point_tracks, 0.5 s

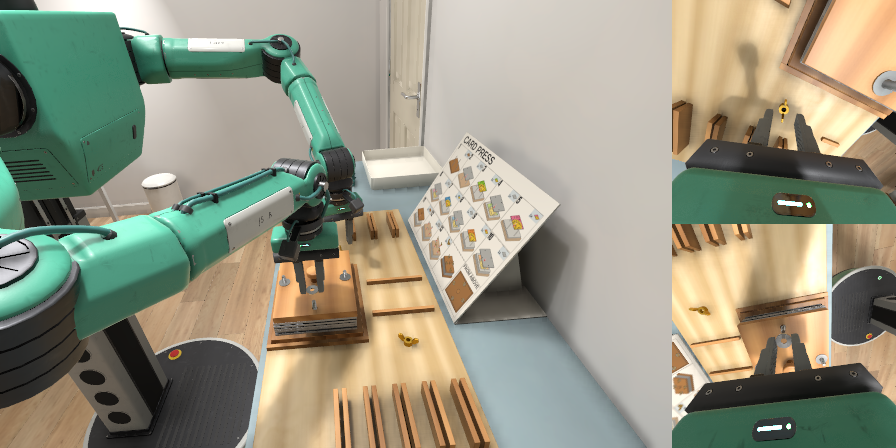R -45 114 652, 7 86 51, -100 8 -1, 22. L 14 43 907, 7 85 52, -95 21 -22, 32. Base. Camera 1360, -7 -86 -51
0: (303.3, 229.5, 0.590)
1: (322.0, 283.1, 0.652)
2: (299.4, 285.0, 0.651)
10: (337.1, 198.4, 0.845)
11: (330.5, 241.8, 0.901)
12: (349.8, 237.3, 0.912)
base: (0.000, 0.000, 0.000)

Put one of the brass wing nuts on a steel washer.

0: (305.1, 240.2, 0.596)
1: (323.2, 292.4, 0.658)
2: (301.5, 294.2, 0.658)
10: (337.0, 198.4, 0.845)
11: (330.5, 241.8, 0.901)
12: (349.8, 237.3, 0.913)
